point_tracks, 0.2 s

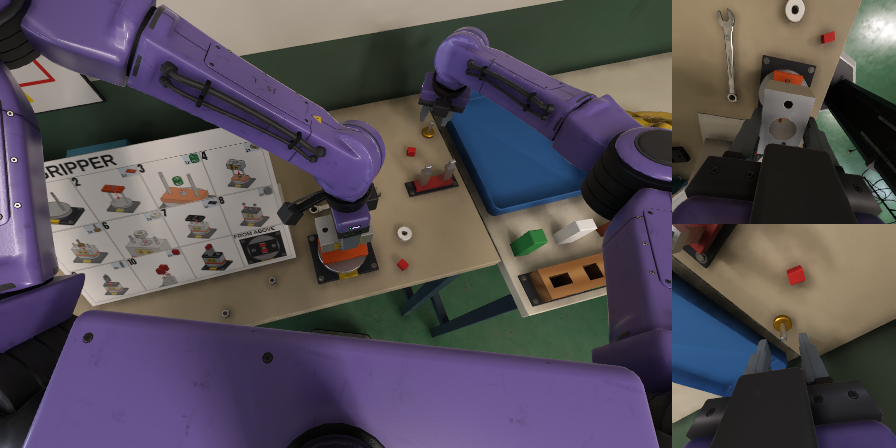R 233 -255 777, 7 18 98, -96 -25 11, 40. L 15 6 586, 0 41 91, 25 88 -40, 56. Base. Head 6 66. Camera 680, 0 -41 -91
0: (447.0, 85.1, 0.659)
1: (446.0, 118.1, 0.773)
2: (420.8, 112.7, 0.780)
10: (345.3, 193.5, 0.476)
11: (349.1, 245.8, 0.571)
12: (338.2, 208.1, 0.601)
base: (0.000, 0.000, 0.000)
head: (0.102, 1.150)

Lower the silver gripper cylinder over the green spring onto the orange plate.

0: (446.9, 85.1, 0.659)
1: (446.0, 118.1, 0.773)
2: (420.8, 112.7, 0.780)
10: (345.3, 193.5, 0.476)
11: (348.3, 243.1, 0.573)
12: (338.8, 210.5, 0.599)
